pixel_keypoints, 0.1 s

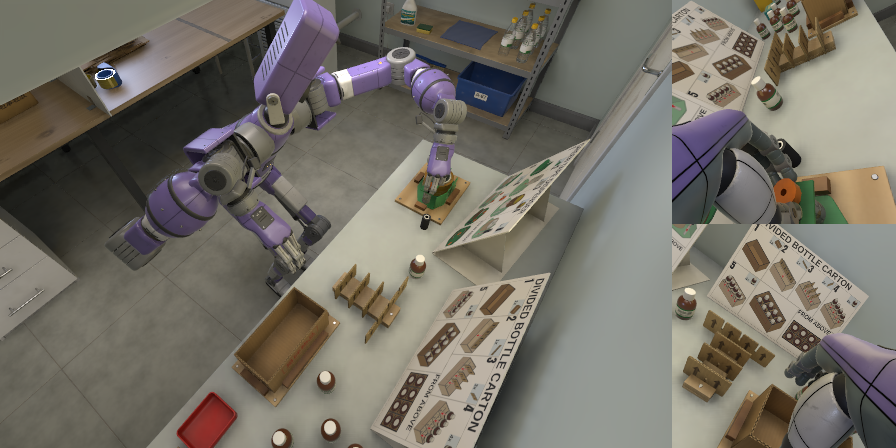R -126 56 827, 3 59 81, 80 47 -38, 96, tips 15 -12 123, 21 106 124, 4 106 125, -13 107 122. L 291 -123 1120, 3 57 82, 20 -81 56, 18, tips 15 -31 123, 23 -63 125, 7 -65 124, -10 -40 60. Base. Camera 935, -3 -59 -81

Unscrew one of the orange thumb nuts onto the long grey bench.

R435488501426517501464554501t500500500 L600398501590436496594443503t504475491i498514495m500513495r500499497 B500500500
